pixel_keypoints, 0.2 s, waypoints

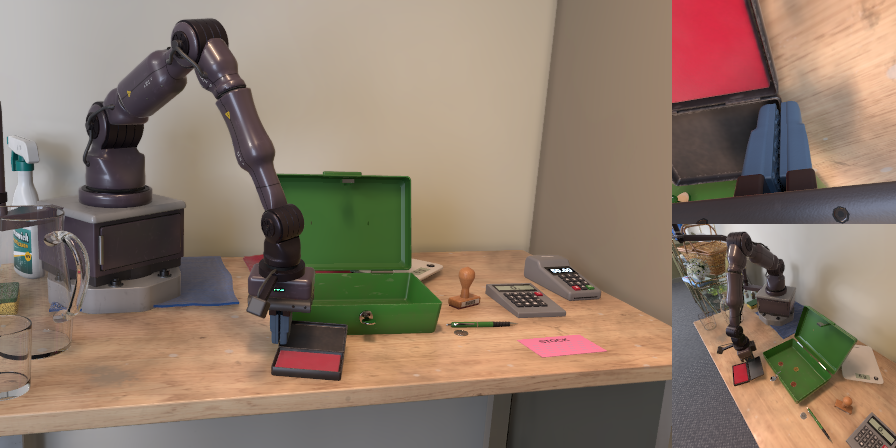R -85 167 1177, -4 92 38, -100 -7 6, 2. Camera 466, 5 -97 -22

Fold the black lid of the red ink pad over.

R444561482452657497436656497
